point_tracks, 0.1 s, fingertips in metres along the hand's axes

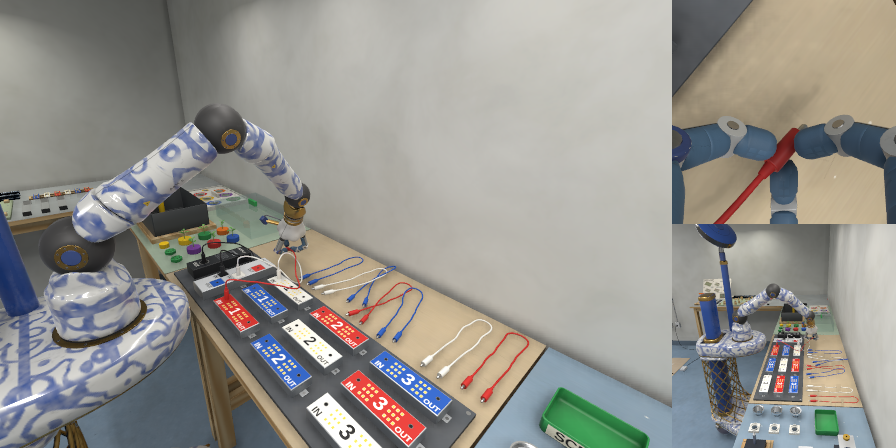R -164 87 1104, -21 68 70, 60 -48 65, 13, tips 0 -14 132, 14 8 132, -12 7 131. Base. Camera 538, 1 -93 -37
0: (291.0, 224.8, 1.020)
1: (283.5, 251.3, 1.093)
2: (290.2, 246.1, 1.114)
3 thumb: (0.000, -0.014, 0.132)
4 index: (0.014, 0.008, 0.132)
5 middle: (-0.012, 0.007, 0.131)
base: (0.000, 0.000, 0.000)

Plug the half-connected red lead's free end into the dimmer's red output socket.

0: (289.2, 217.2, 1.022)
1: (281.6, 245.8, 1.088)
2: (288.1, 241.9, 1.108)
3 thumb: (0.000, -0.012, 0.130)
5 middle: (-0.010, 0.004, 0.130)
